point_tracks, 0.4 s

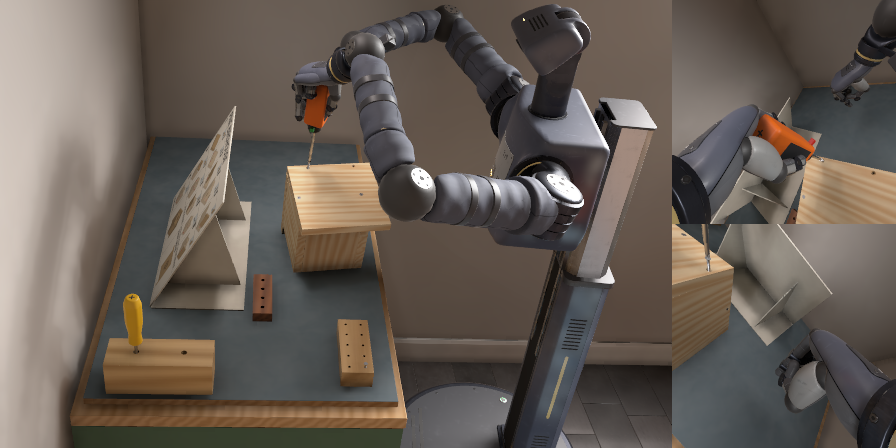R -58 -234 1944, -8 83 55, -92 16 -36, 0, tips 21 44 80, 17 48 124, 7 43 74, -10 40 66, -22 39 59. L -43 -243 1654, -14 70 70, 75 54 -38, 33, tips 28 -22 124, 21 -73 126, 5 -67 124, -10 -43 56, -22 -42 51. Base. Camera 1093, 8 -83 -55
0: (314.1, 81.3, 1.877)
1: (314.9, 126.5, 1.947)
2: (307.2, 127.4, 1.940)
3: (0.021, 0.044, 0.080)
4: (0.017, 0.048, 0.124)
5: (0.007, 0.043, 0.074)
6: (-0.010, 0.040, 0.066)
7: (-0.022, 0.039, 0.059)
10: (321.8, 57.2, 1.570)
11: (323.9, 112.1, 1.644)
12: (304.8, 99.7, 1.665)
13: (0.028, -0.022, 0.124)
14: (0.021, -0.073, 0.126)
15: (0.005, -0.067, 0.124)
16: (-0.010, -0.043, 0.056)
17: (-0.022, -0.042, 0.051)
base: (0.000, 0.000, 0.000)

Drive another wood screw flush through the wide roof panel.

0: (313.3, 81.6, 1.878)
1: (314.2, 126.7, 1.948)
2: (306.6, 127.7, 1.941)
3: (0.021, 0.045, 0.080)
4: (0.017, 0.047, 0.125)
10: (319.6, 64.9, 1.583)
11: (319.4, 117.6, 1.660)
12: (305.8, 108.8, 1.675)
13: (0.022, -0.055, 0.113)
14: (0.021, -0.054, 0.121)
15: (0.005, -0.055, 0.119)
16: (-0.011, -0.042, 0.056)
